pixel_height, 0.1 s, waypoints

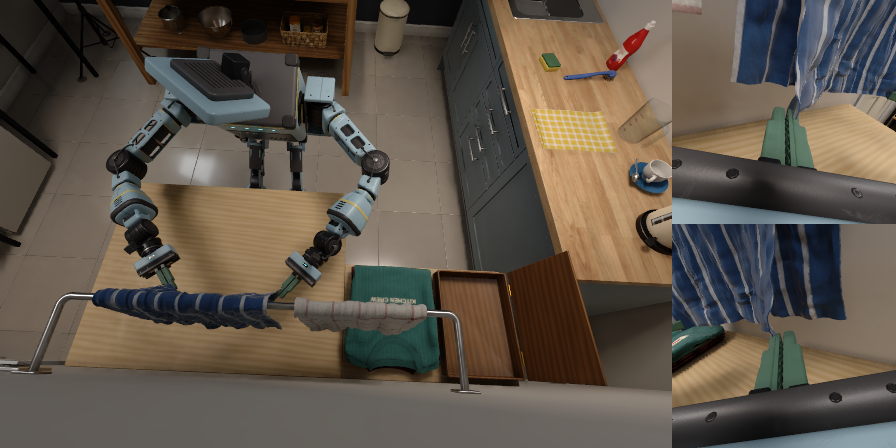R -455 930 212, 59 5 -81, -81 4 -59, 2. L -130 937 198, -65 7 -76, -76 -4 65, 2. Base. Camera 1131, 3 91 42, 100 -4 0

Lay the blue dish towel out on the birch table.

R173278203504502499503 L281284199505495499498 B500499500
